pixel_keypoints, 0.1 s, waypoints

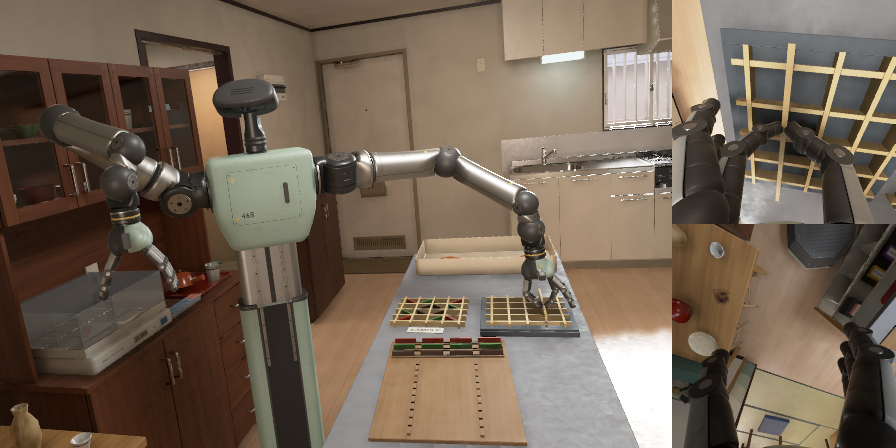R -434 140 1189, 11 97 20, 97 -15 20, 126, tips 0 -75 145, 23 74 147, 0 74 147, -23 74 147. L 619 238 1608, 22 96 18, -94 16 31, 0, tips 0 10 144, 23 -78 145, 0 -8 145, -23 -79 144. Base. Camera 687, -11 -97 -20

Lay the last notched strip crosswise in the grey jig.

R294514500269601500338584500 L699562500702619500709618500t500483491i500499500m500527484r500500500 B500500499
